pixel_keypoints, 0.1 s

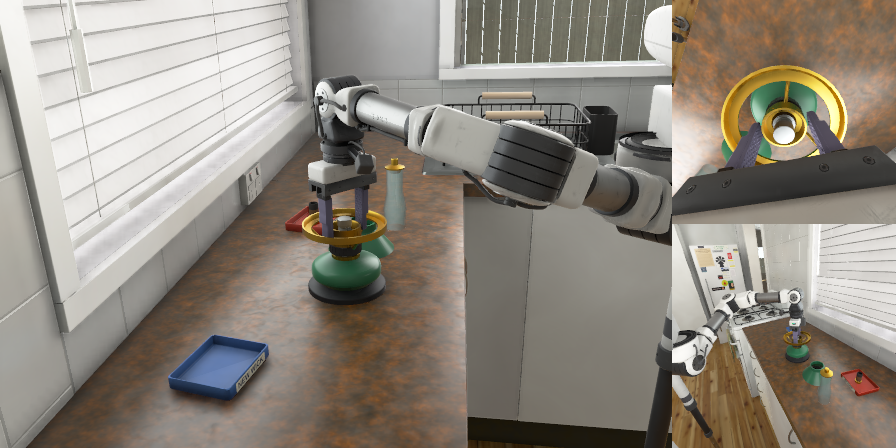R 15 5 1097, 4 93 36, -79 25 -56, 62. Base. Camera 513, -4 -93 -36

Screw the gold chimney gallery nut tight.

R504404500517491510498517490 B500500500
